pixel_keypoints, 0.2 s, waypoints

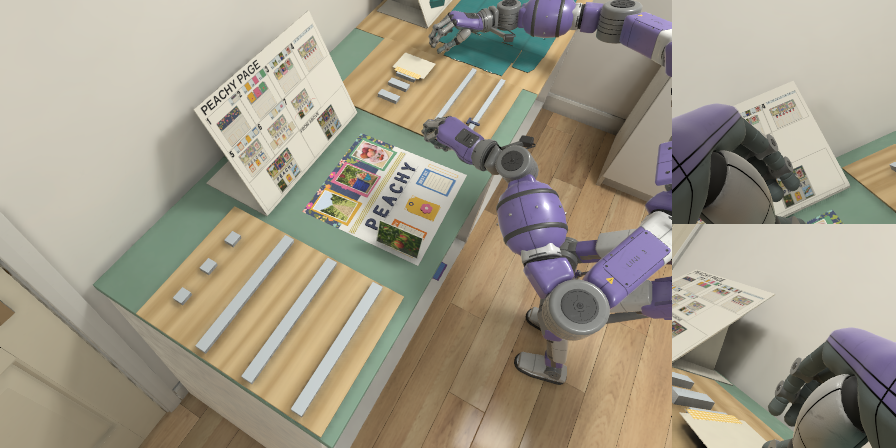R 301 -527 1438, -69 56 46, -69 -33 -64, 20, tips 15 29 125, 24 64 125, 6 65 125, -10 40 66. L 229 -195 1114, -33 0 94, 67 70 24, 22, tips 15 -28 125, 24 -66 126, 6 -65 126, -10 -40 66. Base. Camera 947, 0 -57 -82

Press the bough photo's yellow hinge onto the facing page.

R633188500605240502595227498t500499500i500500500r500500500 L629358501603381500594364501t500500500m500500500r500500500 B500500500
